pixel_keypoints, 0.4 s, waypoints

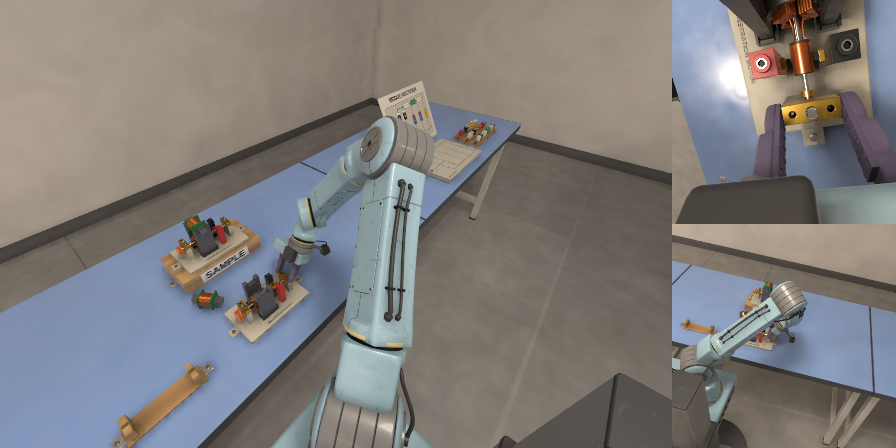R -125 145 801, -33 90 27, -75 -43 50, 39. Base. Camera 1457, 0 -76 -65

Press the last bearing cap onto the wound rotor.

R466519497459584500448570495 B500500500
